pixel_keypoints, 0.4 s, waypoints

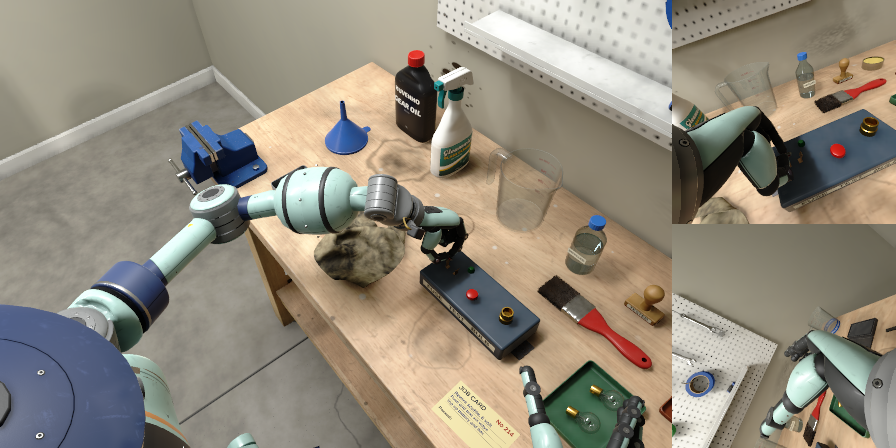R 278 192 589, 31 -78 54, 95 26 -18, 96, tips 15 -12 123, 21 106 124, 4 106 125, -13 107 122. L 219 65 1001, 26 79 55, -82 48 -31, 0, tips 17 -36 106, 19 -53 108, 6 -44 68, -10 -42 60. Camera 1779, -10 -64 -76

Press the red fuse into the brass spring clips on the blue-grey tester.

R734889500 L603480506609561500619550503t500498499i500502498m500500500r500500500
